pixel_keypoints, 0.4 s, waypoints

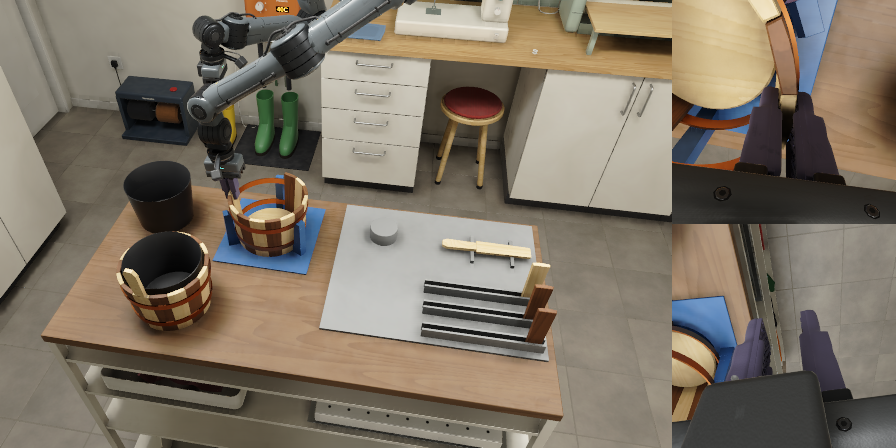R -348 -373 1646, -1 72 69, 9 -69 72, 25. L -289 -86 1540, 9 73 68, -98 -6 19, 11. Base. Camera 1155, 1 -72 -69

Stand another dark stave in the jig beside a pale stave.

R377257500 L386399498387450499404451497 B500500500
